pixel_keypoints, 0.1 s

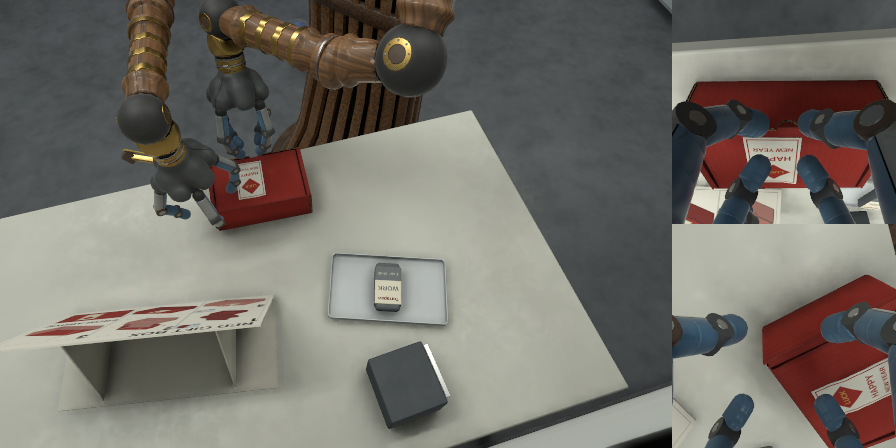R -274 -51 1045, 12 42 90, 85 -51 12, 87, tips 0 -53 178, 53 0 178, 0 54 178, -53 0 178. L -198 -181 1120, 8 77 63, 55 -56 62, 40, tips 0 30 179, 30 0 179, 0 -30 179, -30 0 179. Base. Camera 992, 0 -49 -87

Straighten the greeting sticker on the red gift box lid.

R334414510342477510384445498t500501500i497500499m500498500r502500500 L402307500422371502403391498t500500500i500500500m500500500r500500500 B500500500
